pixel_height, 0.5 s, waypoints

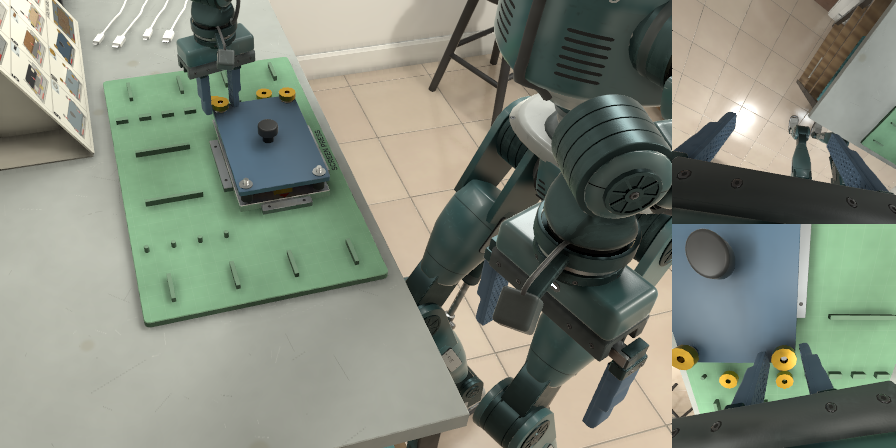R -162 777 1076, 0 100 0, -86 0 -51, 37. L 184 523 389, 0 100 0, -58 0 81, 110. Base. Camera 842, 2 70 72, 100 -3 0

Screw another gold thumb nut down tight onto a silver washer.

R215079095500451500500
